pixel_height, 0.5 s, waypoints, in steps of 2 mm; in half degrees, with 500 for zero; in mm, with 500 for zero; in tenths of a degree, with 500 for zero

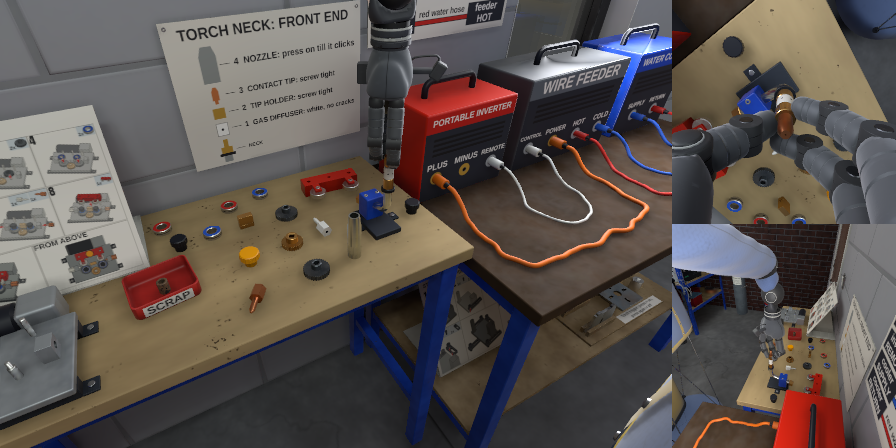R 77 322 627, 0 100 0, -19 0 -98, 0, tips 0 -16 176, 15 15 178, -15 -2 173. Base. Camera 1320, -2 60 80, 100 3 0

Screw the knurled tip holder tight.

R387152499500612500500t500515493i500487495m500499499 B500500500
